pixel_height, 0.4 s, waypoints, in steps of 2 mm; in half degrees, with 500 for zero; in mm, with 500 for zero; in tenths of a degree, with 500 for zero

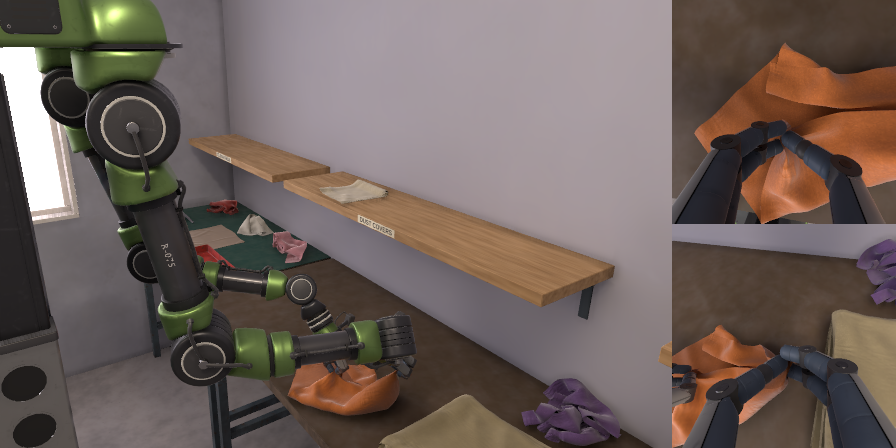R 143 689 1005, 40 76 51, 79 0 -62, 0, tips 0 -5 142, 12 5 144, -12 7 145. L 3 772 1120, 20 95 26, 57 10 -81, 0, tips 0 6 143, 12 -6 145, -12 -6 145. Base. Camera 1607, 0 33 94, 100 0 0

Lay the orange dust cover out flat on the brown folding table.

R392354471498506502500t500503499i500498499m500495498 L328347439501496494501t500495498i500505498m500505498 B500500500
